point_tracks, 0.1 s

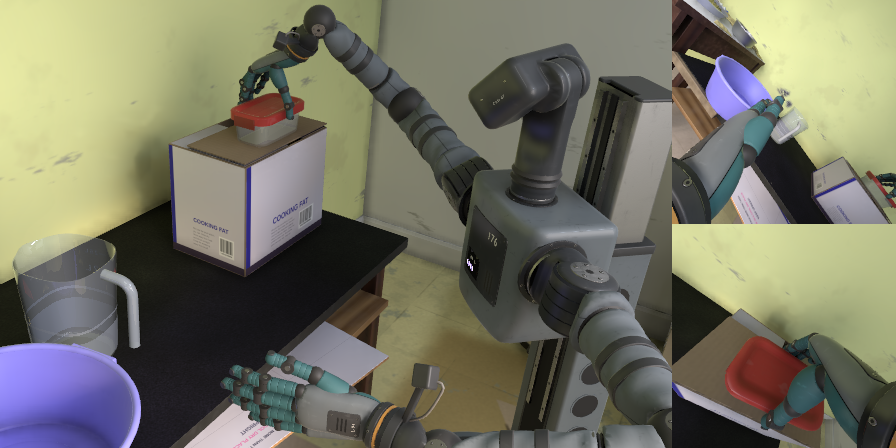R -149 -242 1494, -11 88 46, -86 -31 41, 96, tips 14 -16 121, 21 103 125, 4 103 126, -12 103 122, -27 98 106. L -40 172 941, -30 -46 83, 95 -9 30, 29, tips 55 -104 74, 26 -143 97, 5 -154 102, -18 -145 97, -40 -123 85. Camera 812, 6 -88 -46
0: (267.1, 49.2, 1.440)
1: (286.6, 113.6, 1.471)
2: (241.0, 99.8, 1.518)
3: (0.014, -0.016, 0.121)
4: (0.021, 0.103, 0.125)
5: (0.004, 0.103, 0.126)
6: (-0.012, 0.103, 0.122)
7: (-0.027, 0.098, 0.106)
10: (332.4, 417.5, 0.841)
11: (322.8, 351.9, 0.948)
12: (286.4, 357.5, 0.933)
13: (0.055, -0.104, 0.074)
14: (0.026, -0.143, 0.097)
15: (0.005, -0.154, 0.102)
16: (-0.018, -0.145, 0.097)
17: (-0.040, -0.123, 0.085)

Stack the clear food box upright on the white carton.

0: (267.1, 49.0, 1.440)
1: (286.7, 113.4, 1.471)
2: (241.2, 99.6, 1.518)
3: (0.014, -0.017, 0.120)
4: (0.021, 0.112, 0.119)
5: (0.004, 0.107, 0.125)
6: (-0.012, 0.107, 0.122)
7: (-0.028, 0.102, 0.104)
10: (332.3, 417.6, 0.841)
11: (322.6, 351.9, 0.948)
12: (286.4, 357.4, 0.934)
15: (0.004, -0.153, 0.102)
